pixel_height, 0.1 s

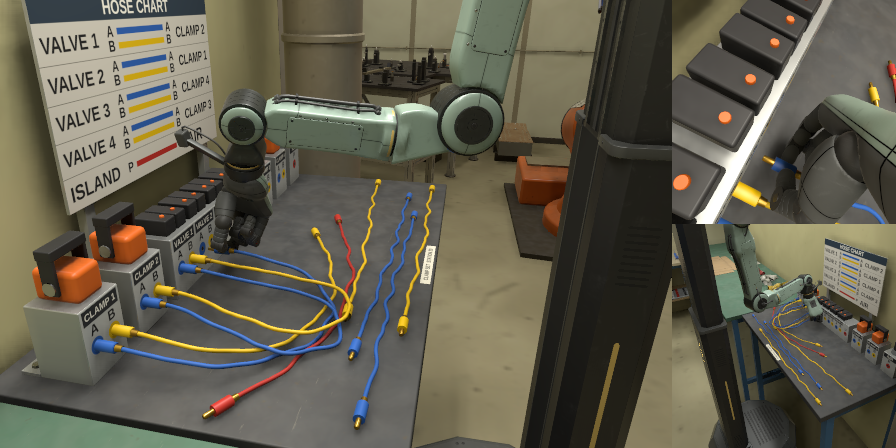R -201 417 849, -30 89 -35, 22 42 88, 0, tips 21 45 127, 24 71 130, 8 53 76, -14 51 68. Base. Camera 462, 0 39 92, 100 0 0

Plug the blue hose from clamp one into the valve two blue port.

R220254044t504519488i505478486m500500500r500500500 B500500500
